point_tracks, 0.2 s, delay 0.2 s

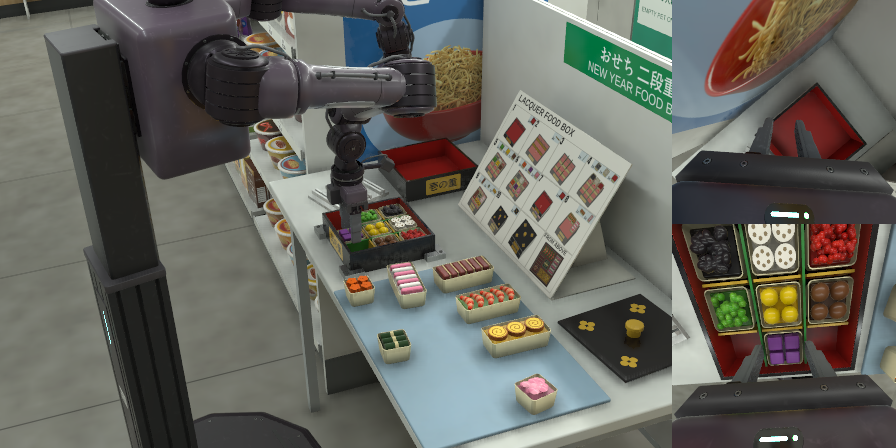R 33 13 1843, 6 87 49, 31 45 -84, 58. L 174 -294 2114, 20 67 72, 89 18 -42, 30. Base. Camera 980, -6 -87 -50
0: (347.3, 179.4, 1.784)
1: (344.3, 220.7, 1.876)
2: (355.9, 237.2, 1.811)
10: (397.9, 66.1, 2.028)
11: (414.5, 105.8, 2.104)
12: (395.8, 103.4, 2.125)
base: (0.000, 0.000, 0.000)

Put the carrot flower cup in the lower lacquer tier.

0: (346.8, 167.7, 1.758)
1: (343.8, 210.2, 1.850)
2: (355.6, 226.6, 1.785)
10: (397.9, 66.1, 2.028)
11: (414.5, 105.9, 2.104)
12: (395.8, 103.4, 2.125)
